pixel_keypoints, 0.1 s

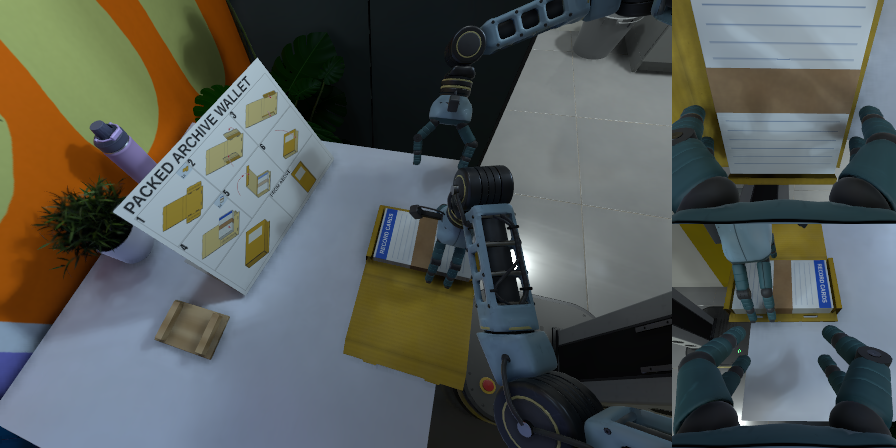R 228 -137 673, -11 94 31, -95 -19 24, 79, tips 19 -48 131, 19 48 131, -19 48 131, -19 -48 131. L 231 46 663, 4 46 89, 28 -86 43, 112, tips 19 81 121, 19 -84 120, -19 -85 119, -19 81 121. Base. Camera 644, -13 -48 -87

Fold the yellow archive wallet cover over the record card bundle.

R614319500628410499577401501t500500500i500500500m500500500r500500500 L625484473t500498502i500505503m500505503r500498501 B500500500
